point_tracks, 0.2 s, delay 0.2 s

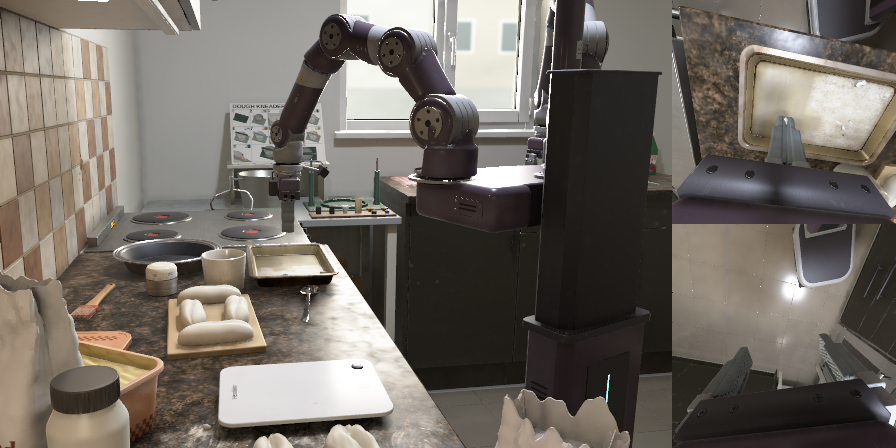R 544 -102 1703, 0 98 21, -84 12 -52, 94. L -116 7 1569, -1 98 20, 16 20 -97, 0. Base. Camera 407, 0 -98 -20
0: (546.3, 137.5, 1.678)
1: (557.9, 181.9, 1.733)
2: (528.3, 185.6, 1.673)
10: (286.7, 176.4, 1.545)
11: (287.3, 226.8, 1.560)
12: (286.5, 225.1, 1.579)
base: (0.000, 0.000, 0.000)

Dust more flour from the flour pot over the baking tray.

0: (546.2, 137.5, 1.678)
1: (557.7, 181.9, 1.733)
2: (528.1, 185.7, 1.674)
10: (286.5, 176.6, 1.545)
11: (287.2, 227.0, 1.559)
12: (286.4, 225.3, 1.579)
